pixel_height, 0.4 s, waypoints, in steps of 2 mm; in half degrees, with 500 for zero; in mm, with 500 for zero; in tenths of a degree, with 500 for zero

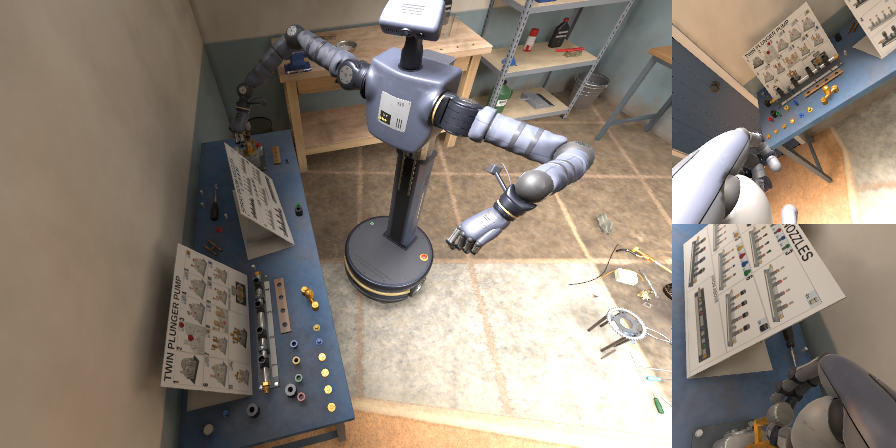R -448 894 1233, 0 100 0, -38 0 -93, 17, tips 15 30 124, 25 62 125, 6 64 126, -10 43 56, -22 41 51. L 316 706 495, 0 100 0, 95 0 32, 23, tips 17 -21 106, 16 -73 108, 6 -44 74, -10 -40 66, -21 -39 60. Base. Camera 1860, -3 77 63, 100 4 0

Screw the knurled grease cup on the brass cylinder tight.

R245142483500500500509t500494500i500505500m500505500r500499500l501499501 L464245577500500500501t500500500i500500500m500500500r500500500l500500500 B500500500
